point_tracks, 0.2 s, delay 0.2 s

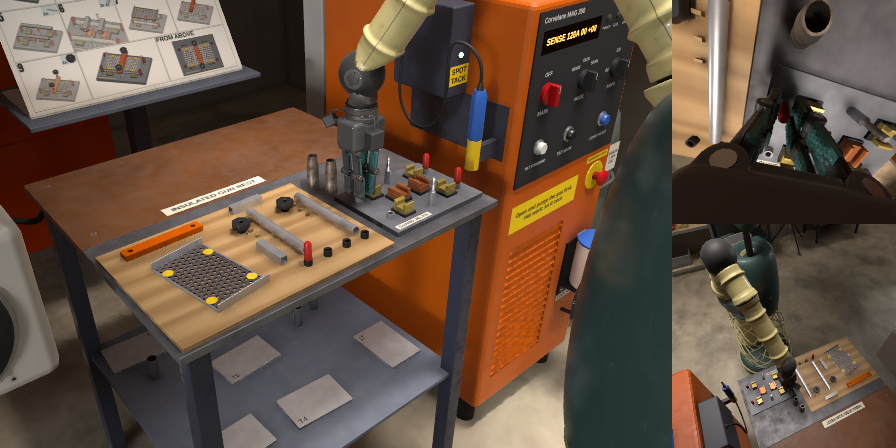R 48 -79 1289, 0 86 52, 77 -33 55, 17. Camera 646, -1 -86 -52
0: (359.9, 128.6, 1.227)
1: (351.9, 186.7, 1.279)
2: (365.7, 181.1, 1.300)

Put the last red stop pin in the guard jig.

0: (352.5, 111.1, 1.170)
1: (340.5, 174.0, 1.217)
2: (362.7, 165.8, 1.247)
